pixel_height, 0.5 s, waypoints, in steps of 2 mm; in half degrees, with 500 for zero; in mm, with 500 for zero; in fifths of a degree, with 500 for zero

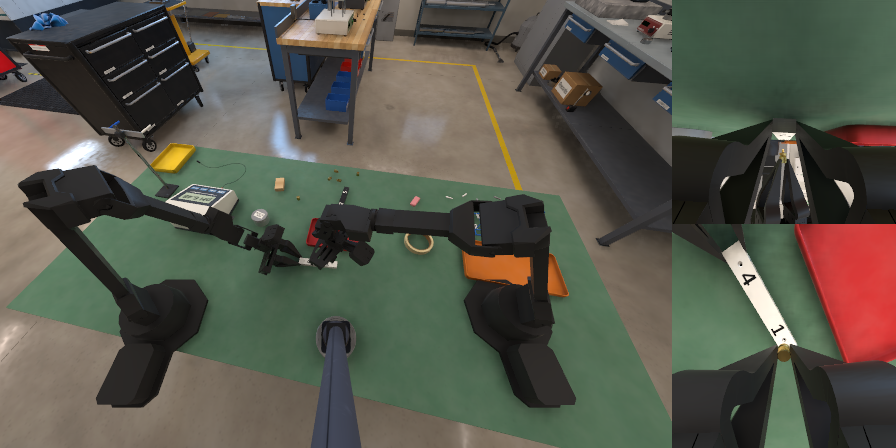R -12 601 298, 1 100 0, 53 -1 85, 11. L -117 643 312, 82 56 -12, 15 -1 99, 19. Head 0 55. Camera 1508, 0 82 57, 100 0 0

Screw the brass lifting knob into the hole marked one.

R330257450500500500495 L298259432501500501495
